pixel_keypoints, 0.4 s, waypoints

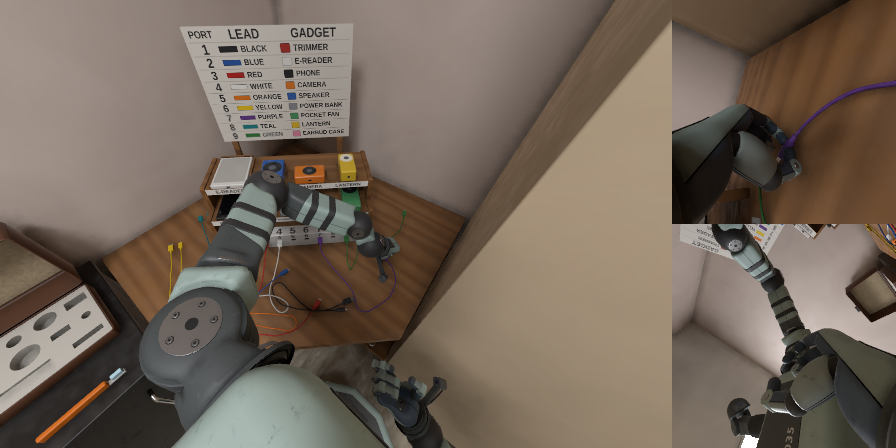R 109 247 385, 7 -72 -69, -88 -37 30, 14, tips 15 21 91, 14 58 92, 6 36 62, -9 34 55. L 161 111 781, -10 49 87, -87 38 -31, 0, tips 14 -29 90, 16 -47 91, 5 -37 56, -9 -34 50. Base. Head 40 49. Camera 1464, 0 -65 -76

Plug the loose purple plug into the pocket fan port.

R549747500576732498553713502t501499500i500499500m500500500r500500499 L561514456547540464549538460t501493498i502507497m500500498r500499497 B500500500 E499500
